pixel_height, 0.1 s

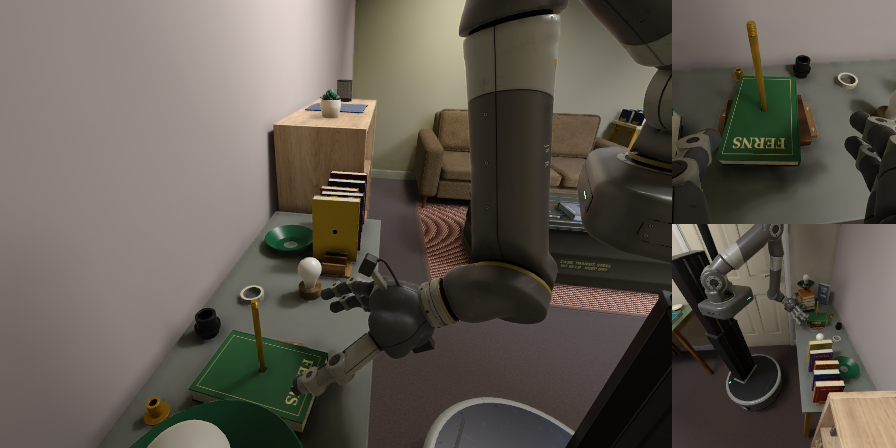R -8 392 363, -78 59 22, 29 2 96, 142, tips 0 -84 176, 30 81 178, 0 81 178, -30 124 157. Base. Camera 510, 1 46 89, 100 -2 0

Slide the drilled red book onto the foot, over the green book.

R328303149497498484489t500509503i500493502m500493502r500495504 B500500500
